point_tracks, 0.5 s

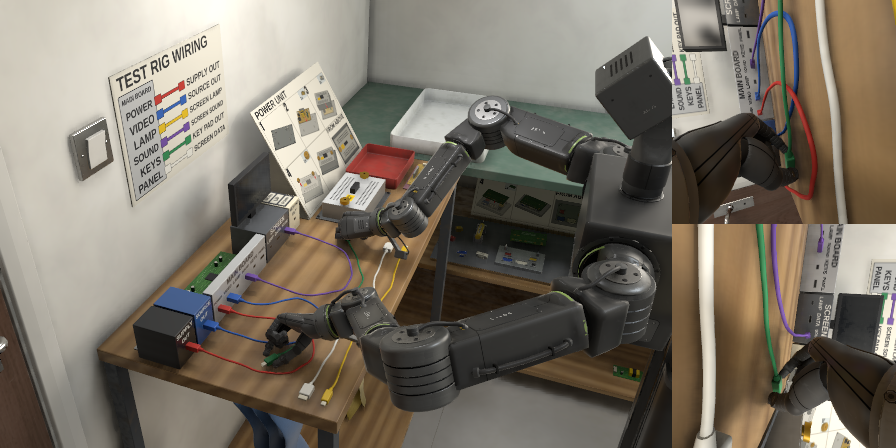R 28 28 1551, -20 15 97, -98 3 -20, 12, tips 12 22 104, 13 57 105, 6 36 62, -9 34 55, -18 33 50. L -116 246 1200, -65 76 -3, 60 48 -64, 11, tips 11 -24 105, 13 -57 106, 5 -36 62, -8 -34 55, -18 -33 50. Base. Camera 851, 1 -85 -53
0: (358.1, 227.5, 1.434)
1: (353.0, 234.6, 1.554)
2: (340.0, 235.0, 1.547)
3: (0.012, 0.022, 0.104)
4: (0.013, 0.057, 0.105)
5: (0.006, 0.036, 0.062)
6: (-0.009, 0.034, 0.055)
7: (-0.018, 0.033, 0.050)
10: (314.5, 306.1, 1.203)
11: (277.1, 360.9, 1.190)
12: (268.2, 350.8, 1.209)
13: (0.011, -0.024, 0.105)
14: (0.013, -0.057, 0.106)
15: (0.005, -0.036, 0.062)
16: (-0.008, -0.034, 0.055)
17: (-0.018, -0.033, 0.050)
base: (0.000, 0.000, 0.000)

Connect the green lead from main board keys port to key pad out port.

0: (357.2, 228.0, 1.436)
1: (350.5, 235.2, 1.554)
2: (341.0, 235.6, 1.549)
3: (0.013, 0.028, 0.105)
4: (0.013, 0.050, 0.105)
10: (314.6, 307.2, 1.203)
11: (275.8, 360.4, 1.193)
12: (269.8, 353.5, 1.206)
13: (0.013, -0.029, 0.105)
14: (0.014, -0.048, 0.105)
